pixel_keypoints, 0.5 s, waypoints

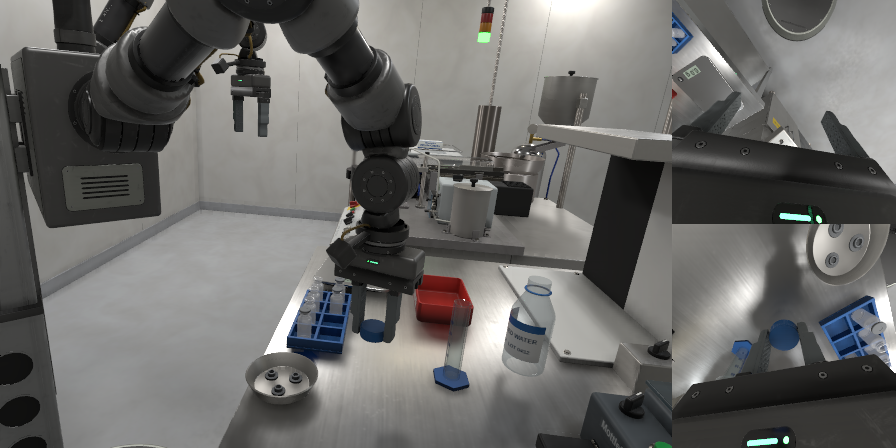R 53 145 593, -5 96 28, -89 -17 43, 36. L -202 -224 994, -6 96 28, -62 -26 74, 110. Camera 387, 6 -96 -28

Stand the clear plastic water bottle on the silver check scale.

R597421464594552484579549450 L414277500402354500427361500
